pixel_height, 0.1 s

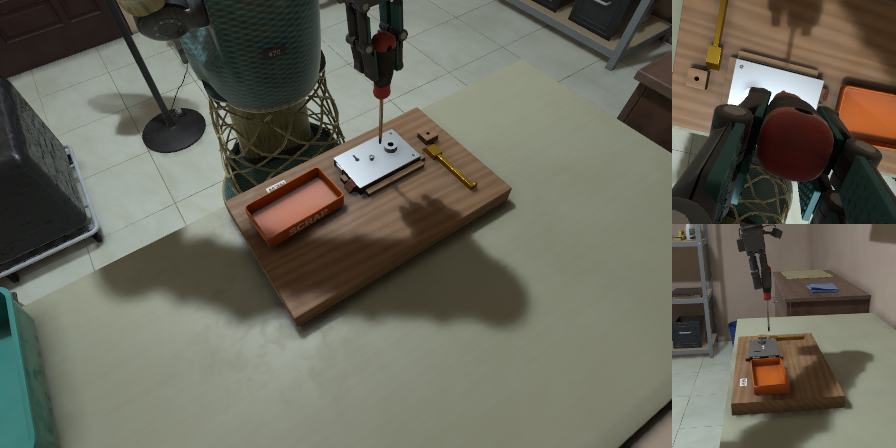R 40 366 548, 8 99 -13, -87 1 -49, 31. Base. Camera 640, -5 82 57, 100 6 0

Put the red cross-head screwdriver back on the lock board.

R382057276500534500469 B500500500
